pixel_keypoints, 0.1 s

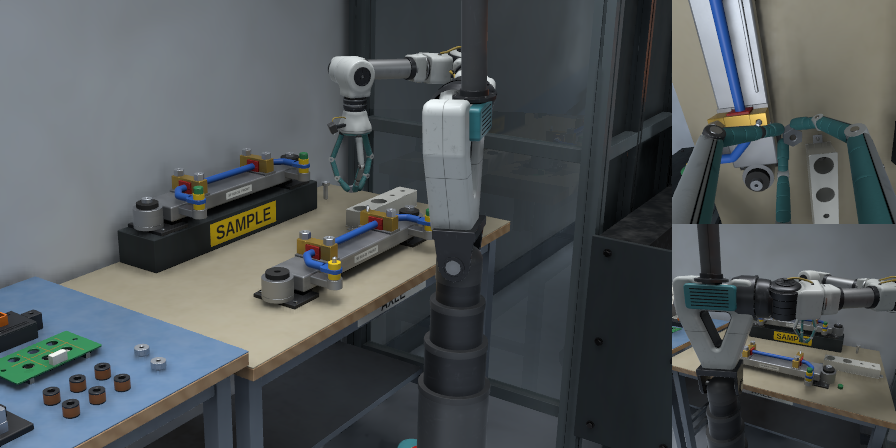R 46 -92 2387, 0 95 32, -29 -31 91, 13, tips 0 -6 197, 15 7 198, -15 8 199. Base. Camera 1648, 0 -95 -32

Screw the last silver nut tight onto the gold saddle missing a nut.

R523378496526448499519444493t500501500i470497489m532496488 B500500500
